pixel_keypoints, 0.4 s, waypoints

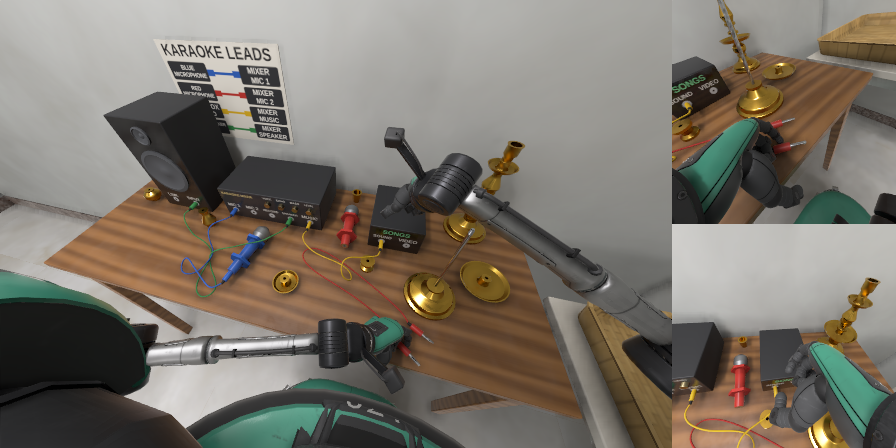R 127 -38 514, -41 39 82, 65 -50 57, 18, tips 17 24 106, 17 71 107, 6 43 74, -10 40 66, -22 39 60. L 139 302 506, 33 82 47, -67 55 -50, 46, tips 15 -5 123, 15 -89 123, 7 -43 75, -10 -40 66, -21 -39 60. Base. Head 14 45. Camera 596, -1 -67 -74

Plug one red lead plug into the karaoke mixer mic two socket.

R593430500548481496559467504t500500500i500501500m500500500r500500500l500500500 L554637503560699515570676491t501483484i502517484m500500500r500500500l500500499
